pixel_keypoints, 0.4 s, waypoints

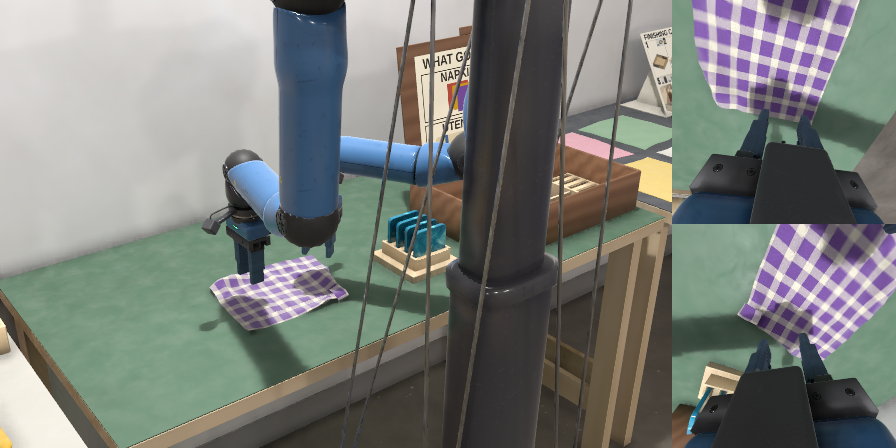R -39 52 1745, 0 89 45, -96 -12 25, 42. L -173 97 1661, 2 91 42, 57 34 -75, 42. Base. Camera 1678, -1 -91 -42

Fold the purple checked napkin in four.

R474479509487561502466547514 L413504516423592516409574516 B500500500
